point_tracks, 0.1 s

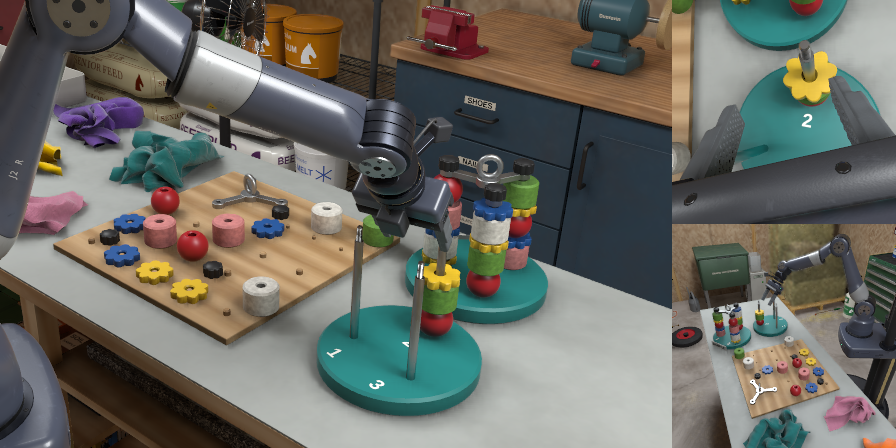R 105 13 1129, 25 47 85, 89 23 -39, 70. Base. Camera 719, 4 -89 -45
0: (398.0, 186.2, 1.028)
1: (383.6, 224.7, 1.147)
2: (447.5, 241.1, 1.112)
base: (0.000, 0.000, 0.000)

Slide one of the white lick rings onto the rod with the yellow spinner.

0: (368.4, 154.5, 1.017)
1: (353.6, 196.7, 1.136)
2: (418.5, 211.0, 1.104)
